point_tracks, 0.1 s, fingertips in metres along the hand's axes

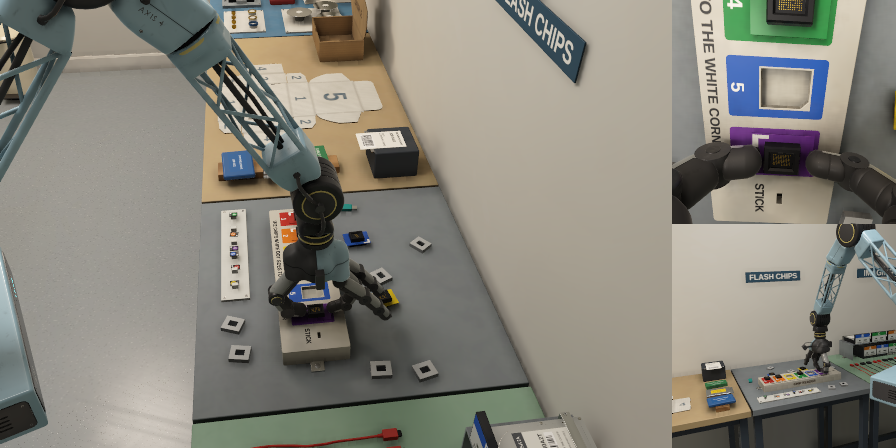R -35 162 1177, -1 78 63, 99 -8 11, 36, tips 0 -31 156, 30 122 159, 0 28 157, -30 122 159. Camera 899, 1 -78 -62
0: (315.2, 262.8, 1.102)
1: (300.8, 312.4, 1.174)
2: (330.8, 309.6, 1.180)
3 thumb: (0.000, -0.031, 0.156)
4 index: (0.030, 0.122, 0.159)
5 middle: (0.000, 0.028, 0.157)
6 ring: (-0.030, 0.122, 0.159)

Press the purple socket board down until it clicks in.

0: (315.0, 266.3, 1.107)
1: (301.6, 315.4, 1.179)
2: (329.8, 312.7, 1.185)
3 thumb: (0.000, -0.029, 0.157)
4 index: (0.030, 0.116, 0.164)
5 middle: (0.000, 0.026, 0.159)
6 ring: (-0.030, 0.115, 0.164)
